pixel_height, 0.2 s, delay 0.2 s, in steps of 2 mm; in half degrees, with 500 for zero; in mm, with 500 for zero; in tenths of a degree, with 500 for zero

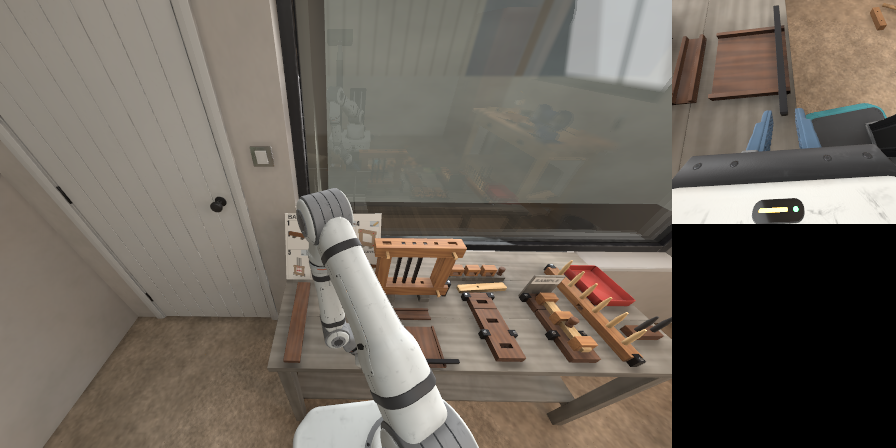R 156 801 328, 71 71 -1, -2 0 -100, 28. Base. Camera 1613, 0 62 79, 100 0 0

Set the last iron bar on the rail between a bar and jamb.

R387359390500499500500 B500500500
